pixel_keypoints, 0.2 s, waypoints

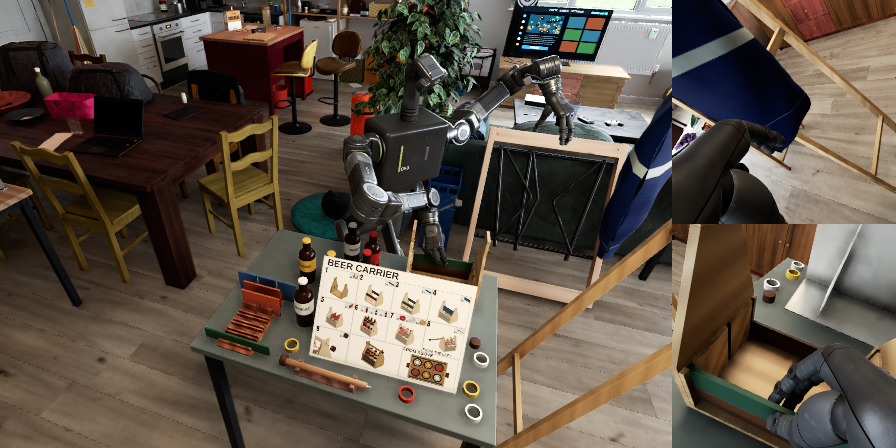R 378 126 1390, 36 80 49, -23 58 -78, 3, tips 16 38 125, 24 56 125, 6 56 124, -10 43 56, -22 42 51. L 735 -306 1350, -1 81 58, -43 -53 73, 96, tips 15 12 123, 24 -105 124, 6 -106 125, -10 -40 66, -21 -39 60. Base. Camera 993, 1 -81 -59

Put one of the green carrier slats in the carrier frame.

R597512500605547503605556498t500498500i499501500m500502500r500500500l501499500 L723314500t500500500i499500500m500500500r500500500l500499499 B500500500
